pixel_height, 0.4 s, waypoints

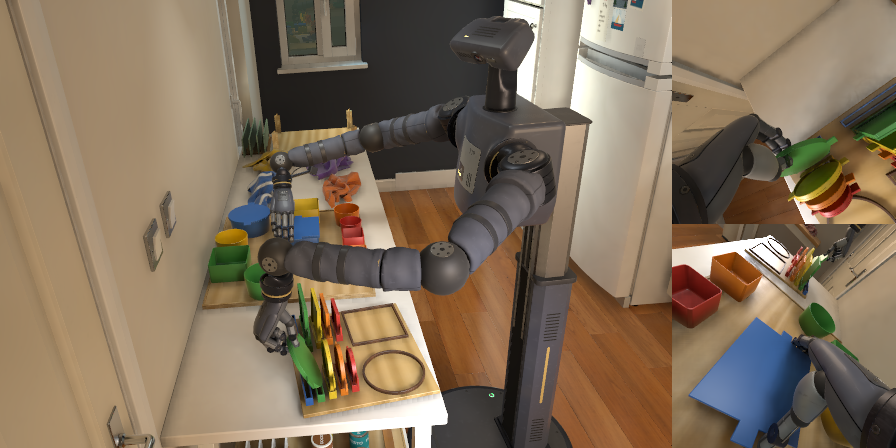R -193 832 1619, 0 100 1, 5 1 -100, 96, tips 14 -29 113, 21 122 114, 4 121 117, -13 121 114, -28 111 97. L -134 755 950, 51 86 8, 85 -51 14, 0, tips 14 -42 124, 24 -53 125, 6 -53 125, -10 -43 56, -22 -41 51. Base. Camera 894, -2 45 89, 100 5 0

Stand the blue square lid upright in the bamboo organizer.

R290231059499501500500t501503501i500490505m500494502r500496502l500500500 L292344136500499499500t506461476i495517491m499522487r500500500l500500500 B500500500
